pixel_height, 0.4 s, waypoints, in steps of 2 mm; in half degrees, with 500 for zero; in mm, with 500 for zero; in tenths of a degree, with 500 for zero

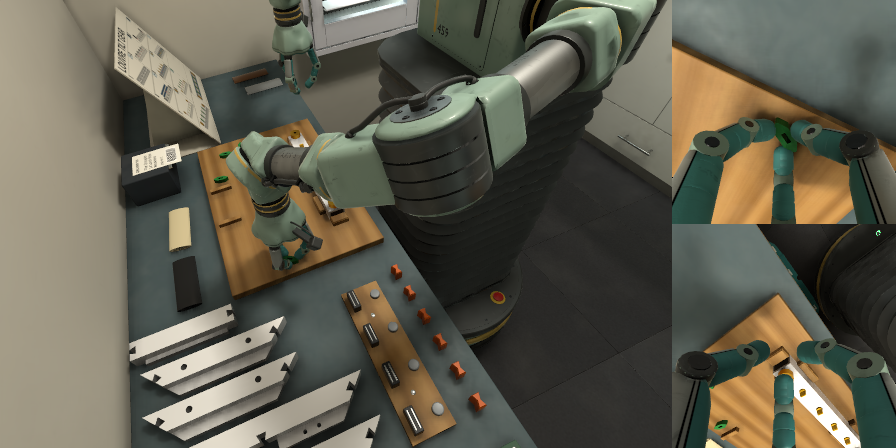R -132 463 853, 0 100 0, 71 0 -70, 27, tips 0 -22 147, 18 11 146, -19 11 146. L -139 573 401, 0 100 0, -19 0 -98, 16, tips 0 15 147, 14 -8 147, -14 -9 147. Base. Camera 1368, -6 77 64, 100 8 0

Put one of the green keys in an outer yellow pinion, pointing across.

R298083453500500500501t500500499i500500500m499500500 L288253401500501500484t500495498i494504497m505504496 B500500500
